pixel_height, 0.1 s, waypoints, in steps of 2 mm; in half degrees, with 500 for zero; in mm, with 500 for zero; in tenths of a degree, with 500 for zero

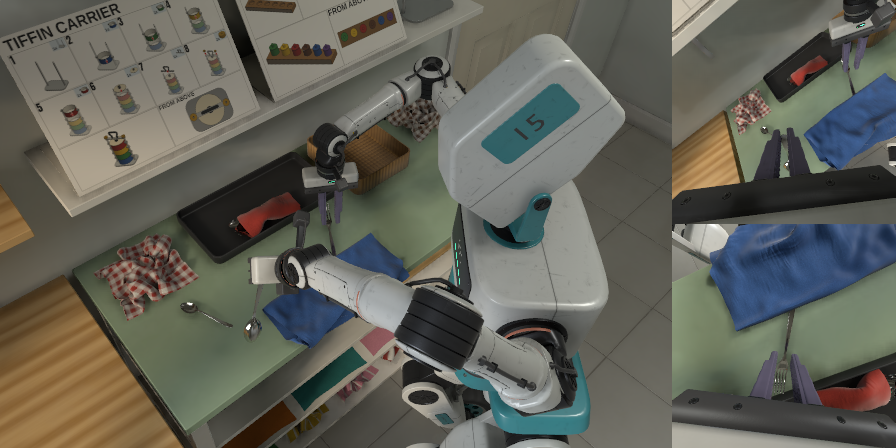R -9 1106 1030, 0 100 0, -98 0 -18, 24. L -141 928 719, -41 74 54, 91 29 29, 12. Base. Camera 1942, 0 74 67, 100 0 0

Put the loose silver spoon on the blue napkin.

R329217418500498500500 L266269506507497502498 B500500500
